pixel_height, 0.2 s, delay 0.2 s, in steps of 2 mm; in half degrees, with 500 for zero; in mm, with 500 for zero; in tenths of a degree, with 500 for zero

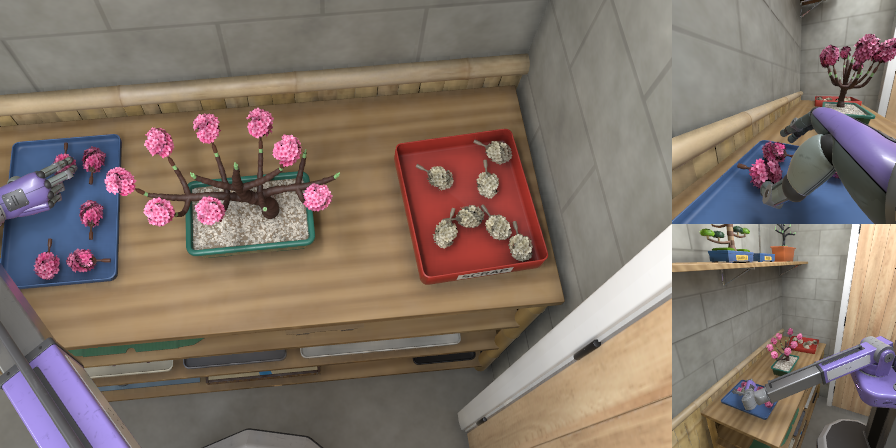R -573 1241 647, 19 66 73, 93 -36 9, 70, tips 15 5 122, 24 90 123, 6 90 123, -9 31 78, -18 32 70. Base. Camera 2053, 0 92 39, 100 0 0

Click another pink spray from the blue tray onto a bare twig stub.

R057169397500500500491t500505500i500493500m500495500r500500500l500500500 B500500500
